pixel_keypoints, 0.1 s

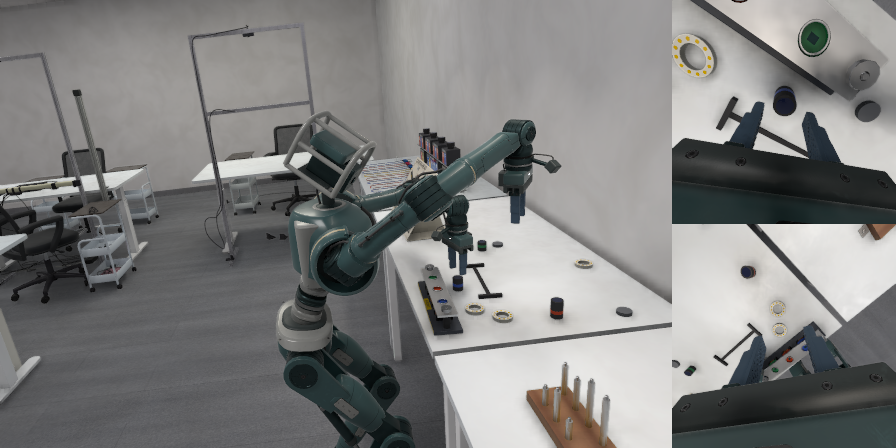R 462 -23 1223, 11 94 33, -52 34 -79, 49. L 390 140 1542, 10 94 32, -31 -28 91, 49. Base. Camera 747, -11 -94 -32

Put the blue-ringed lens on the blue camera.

R680416500 L619514501614560501626572501 B500500500
